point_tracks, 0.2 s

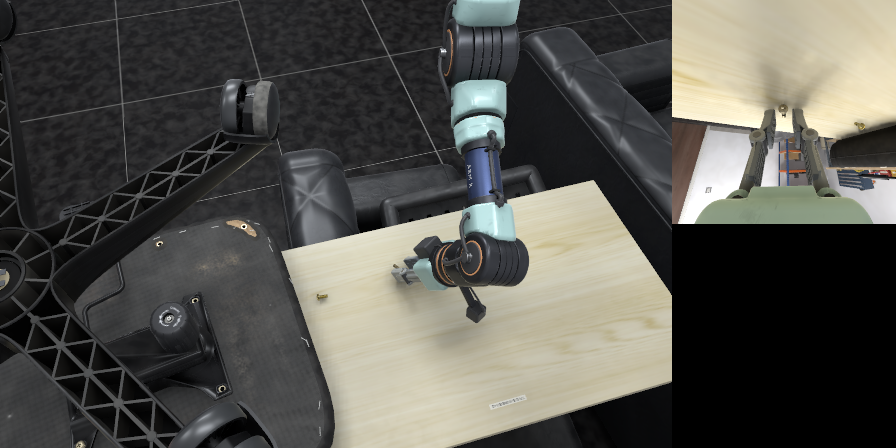R 125 80 937, -38 13 92, -71 59 -38, 22. Base. Camera 852, 0 -55 -84
0: (444.5, 264.1, 0.827)
1: (413.5, 261.0, 0.945)
2: (397.9, 275.7, 0.929)
base: (0.000, 0.000, 0.000)

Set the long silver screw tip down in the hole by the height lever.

0: (443.8, 265.0, 0.832)
1: (413.1, 261.9, 0.949)
2: (397.6, 276.5, 0.933)
